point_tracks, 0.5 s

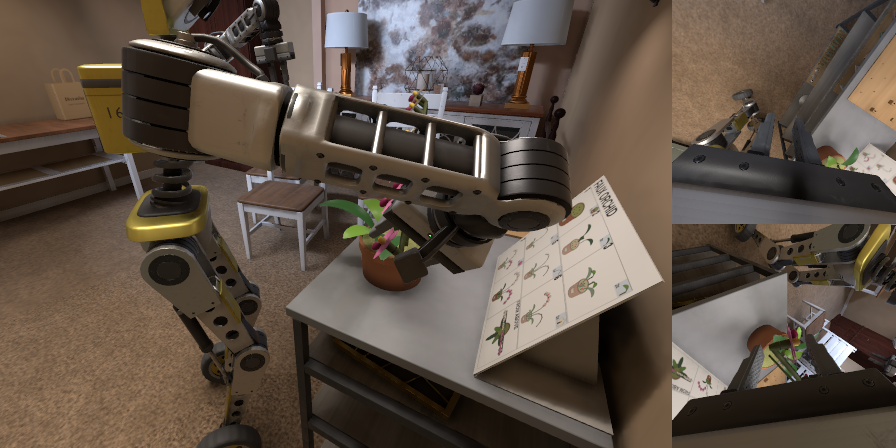R 85 30 442, -32 29 90, -77 -63 -7, 58. L -175 -442 1012, 13 86 50, 97 -1 -24, 26. Base. Camera 1244, 0 -89 -46
0: (450.8, 218.1, 0.334)
1: (416.4, 261.4, 0.445)
2: (374.0, 226.7, 0.440)
10: (272.2, 43.4, 0.953)
11: (287.4, 85.1, 1.007)
12: (274.2, 86.7, 1.018)
base: (0.000, 0.000, 0.000)

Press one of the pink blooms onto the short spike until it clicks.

0: (445.0, 221.4, 0.343)
1: (412.7, 262.7, 0.455)
2: (371.3, 228.7, 0.449)
